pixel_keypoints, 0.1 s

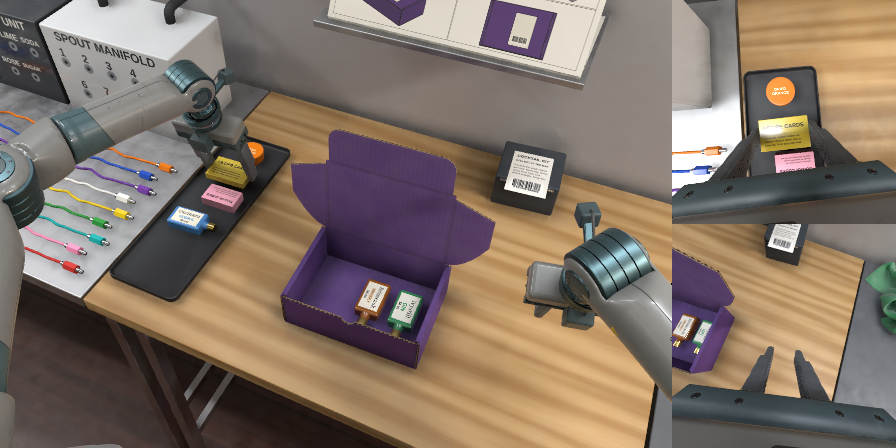R 323 127 928, 12 31 94, 97 16 -18, 38. L -216 -115 1306, 13 46 88, 93 26 -27, 87. Base. Camera 1785, -2 -67 -74

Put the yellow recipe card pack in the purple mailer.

R738604499 L373342450414402458366391452 B500500500
